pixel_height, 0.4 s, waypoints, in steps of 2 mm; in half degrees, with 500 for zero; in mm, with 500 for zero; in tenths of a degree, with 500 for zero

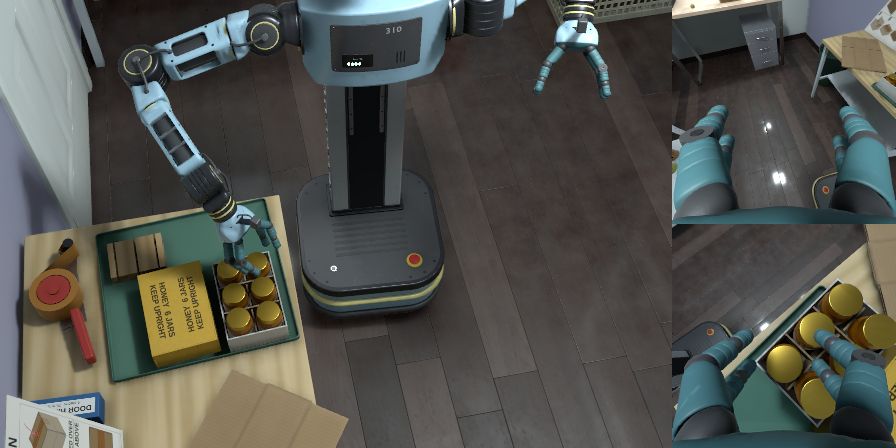R -212 1649 1002, 46 85 -27, -51 0 -86, 62, tips 19 -39 131, 19 39 131, -19 40 131, -19 -40 131. L 434 1363 1208, -10 57 -81, -99 4 16, 112, tips 19 66 131, 19 -66 131, -19 -66 131, -19 66 131. Base. Camera 2547, -2 84 55, 100 3 0

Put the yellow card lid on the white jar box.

R258252455500500500501t500500500i500500500m500500500r500500500 L570088592 B500500500
